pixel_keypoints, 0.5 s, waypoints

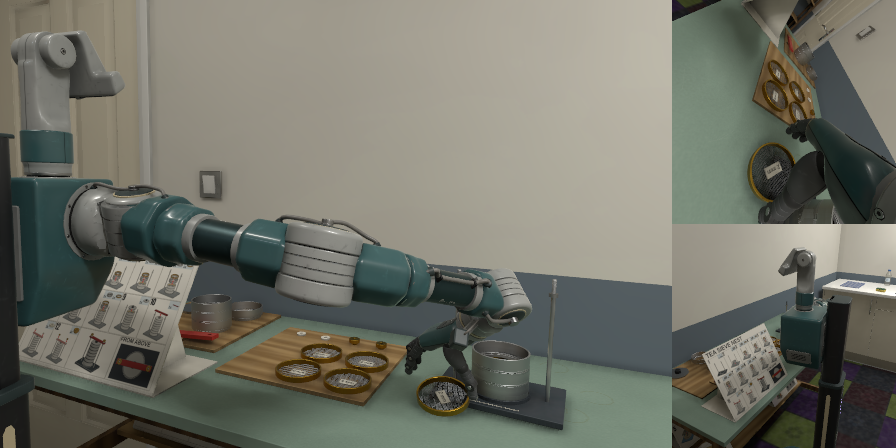R 189 285 847, 10 94 34, -74 -16 66, 96, tips 15 -17 120, 21 110 121, 3 111 123, -12 112 119, -28 108 100. Base. Camera 416, 2 -100 -10

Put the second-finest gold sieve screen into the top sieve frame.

R601674517630775520574738515t500500500i500500499m500500500r500500500l499501500 B500500500
